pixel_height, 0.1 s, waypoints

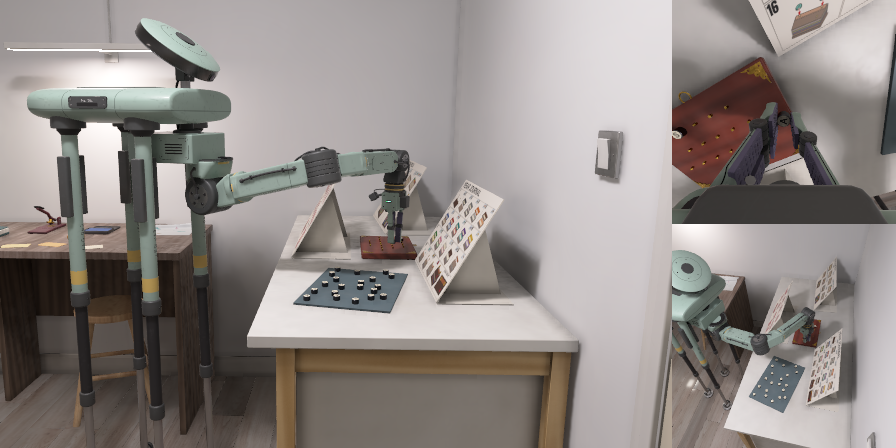R 187 388 1823, -1 100 0, -48 0 -88, 16. Base. Camera 462, 0 19 98, 100 -1 0

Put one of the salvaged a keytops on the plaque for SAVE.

R398231072500581499493 B500500500
